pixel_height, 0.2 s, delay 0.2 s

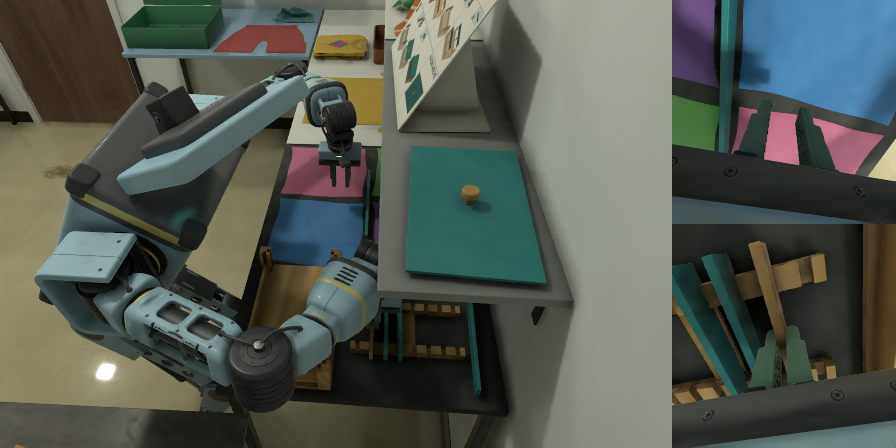R 59 880 587, 0 100 0, -100 0 9, 7. L -7 811 1004, 0 100 1, -100 0 9, 26. Base. Camera 910, -2 70 72, 100 3 0

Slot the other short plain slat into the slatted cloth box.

R371319037500500500493 L340181099
